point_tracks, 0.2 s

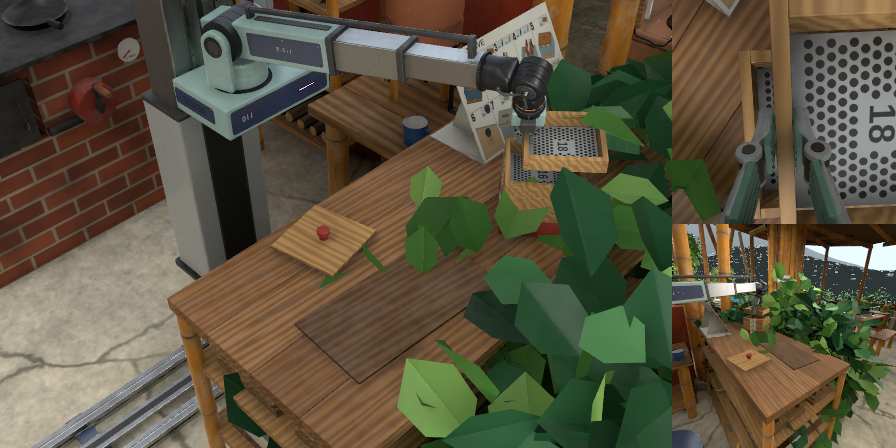R 435 -201 1807, 16 42 89, 98 4 -20, 11. Base. Camera 2082, -4 -75 -66
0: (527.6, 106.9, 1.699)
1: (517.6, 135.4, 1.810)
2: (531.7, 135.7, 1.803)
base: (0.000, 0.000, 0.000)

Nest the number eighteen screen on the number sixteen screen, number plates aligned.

0: (522.7, 108.6, 1.699)
1: (515.9, 137.1, 1.809)
2: (524.9, 137.2, 1.805)
